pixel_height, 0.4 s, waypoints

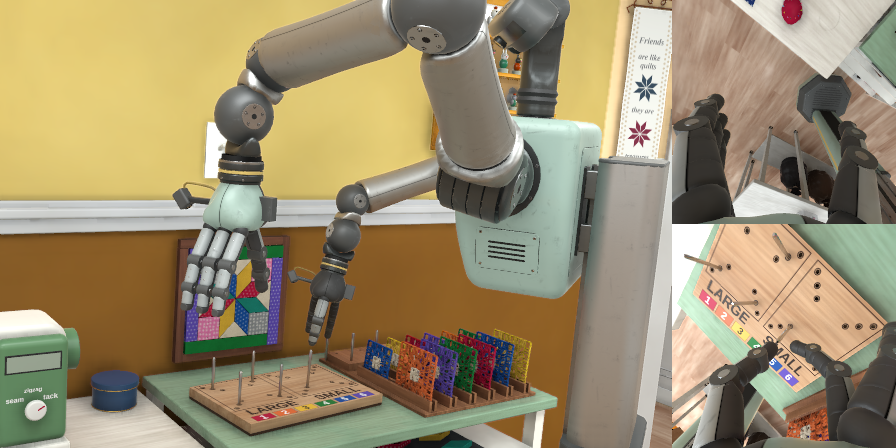R -10 499 1732, -20 95 -23, 6 25 97, 13, tips 0 -16 145, 23 103 129, 0 15 147, -23 102 129. L -118 253 1070, 0 100 0, 41 0 91, 126, tips 0 76 145, 23 -74 147, 0 -74 147, -23 -74 147. Base. Camera 635, 1 14 99, 100 -8 0

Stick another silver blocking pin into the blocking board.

R312345115500500500501t500500500i500499501m500500500r500500500 L233290383500500500500 B500500500
